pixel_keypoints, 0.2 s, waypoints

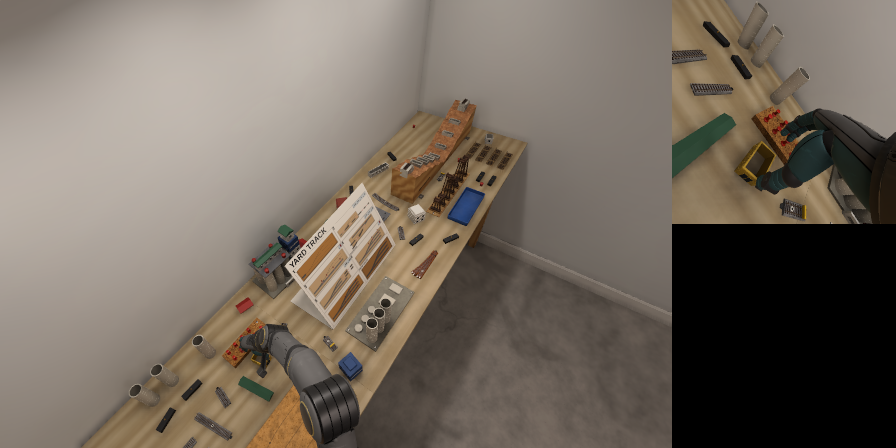R -242 393 1031, 8 65 76, -91 -27 32, 62, tips 13 2 105, 18 77 105, 4 77 105. Base. Camera 1091, -8 -65 -76

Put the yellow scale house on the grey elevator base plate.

R411670512435701509409683512t500500500i500500500m500500500
